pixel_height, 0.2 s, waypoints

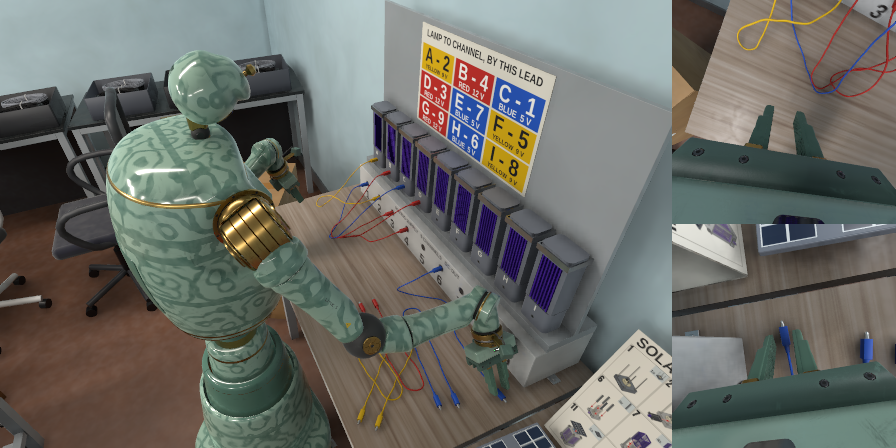R 328 954 551, 21 87 -45, -91 0 -42, 24. L -180 825 1188, 32 93 20, 53 0 -85, 28. Base. Camera 981, -4 63 78, 100 6 0

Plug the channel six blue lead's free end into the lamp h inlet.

R498388016500501500500 L296195156
